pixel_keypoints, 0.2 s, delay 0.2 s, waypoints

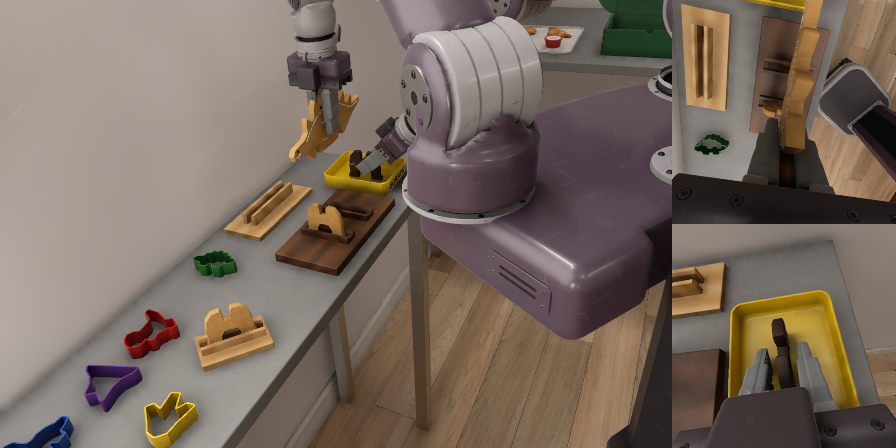R 69 -130 1274, -60 44 67, 43 -53 73, 28. L -17 -173 1015, 10 83 55, 88 19 -44, 15. Base. Camera 630, -10 -83 -54

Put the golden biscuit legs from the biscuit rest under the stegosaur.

R584341467540398466550382471 L481247500497351501481348499 B500500500
